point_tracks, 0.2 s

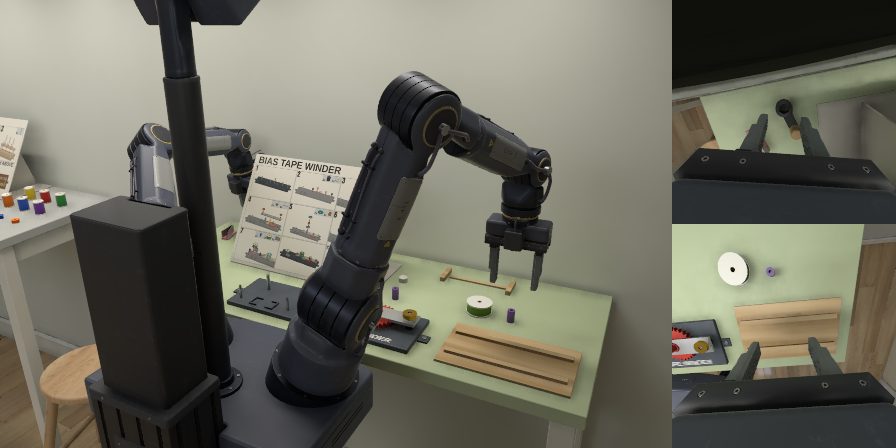R 338 105 1099, 3 93 37, 88 15 -46, 65. L -248 -34 1715, 15 89 43, 71 21 -67, 43. Base. Camera 663, -2 -93 -37
0: (518.6, 219.4, 1.055)
1: (490.5, 273.8, 1.118)
2: (536.0, 282.7, 1.079)
10: (242.5, 174.0, 1.663)
11: (258.0, 213.5, 1.694)
12: (244.9, 209.4, 1.737)
base: (0.000, 0.000, 0.000)

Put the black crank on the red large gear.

10: (243.0, 175.4, 1.666)
11: (258.4, 214.8, 1.696)
12: (245.4, 210.7, 1.739)
